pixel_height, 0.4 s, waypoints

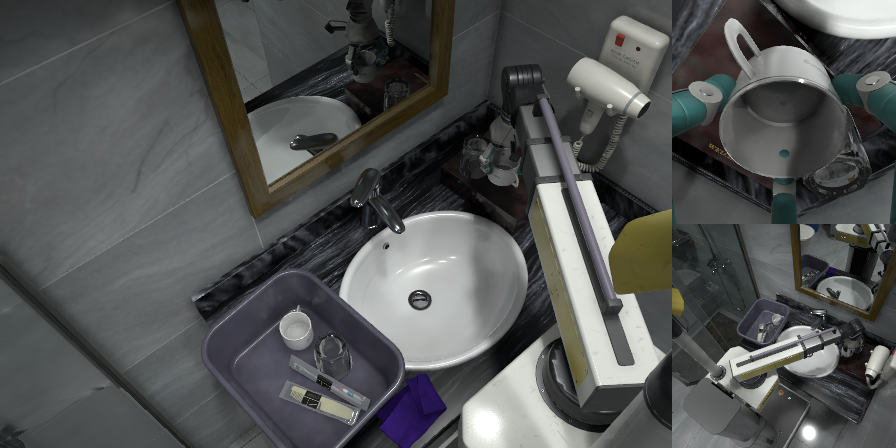R 307 1058 945, 0 100 0, -81 0 59, 65, tips 0 -41 146, 35 20 146, -34 20 146. Camera 1256, -8 80 60, 100 9 0

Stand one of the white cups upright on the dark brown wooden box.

R509156198500508500485t500521494i473482489m525484491
